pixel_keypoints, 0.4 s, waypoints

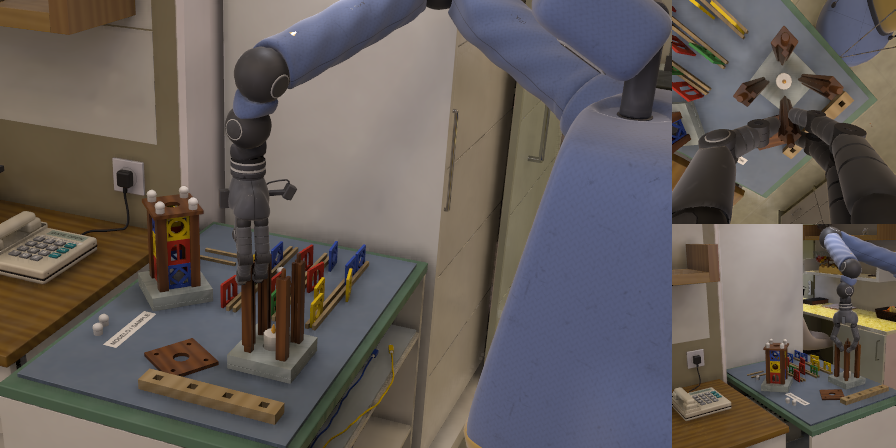R -156 81 1649, -4 93 36, 28 36 -89, 9, tips 0 -16 175, 15 15 177, -15 17 177. Base. Camera 930, 4 -92 -39

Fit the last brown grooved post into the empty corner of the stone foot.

R412472500410561502414573498t500496500i500504500m500504500 B500500500
